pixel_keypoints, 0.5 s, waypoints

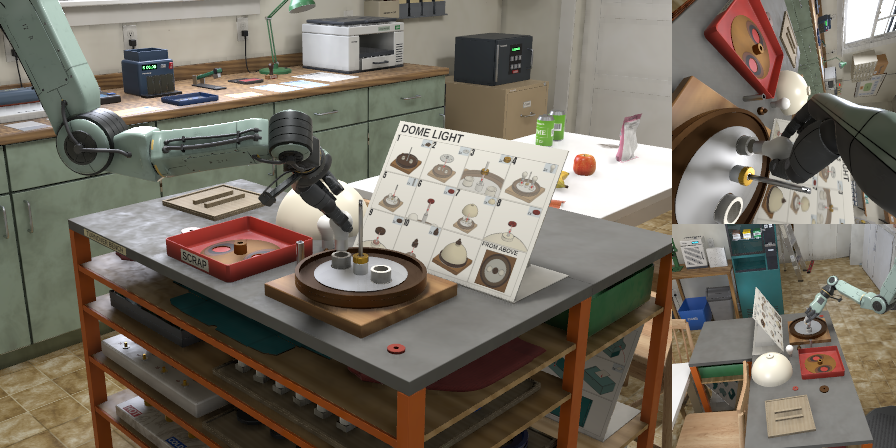R 5 -9 1503, 59 68 44, -34 -29 89, 24, tips 19 26 149, 20 85 150, 8 54 76, -13 52 67. Base. Camera 606, -1 -95 -31

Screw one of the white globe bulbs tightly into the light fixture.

R462429501504499505499492496t502513498i501489498m500500499r500500500 B500500500
